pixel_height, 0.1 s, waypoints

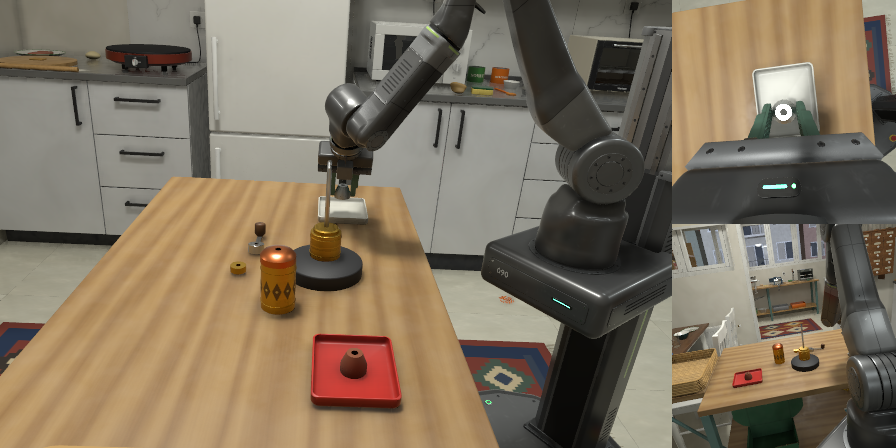R 37 387 1105, 0 88 47, 100 1 -2, 34. Camera 452, 2 39 92, 100 -6 0

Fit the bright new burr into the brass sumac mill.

R341178100499501499466
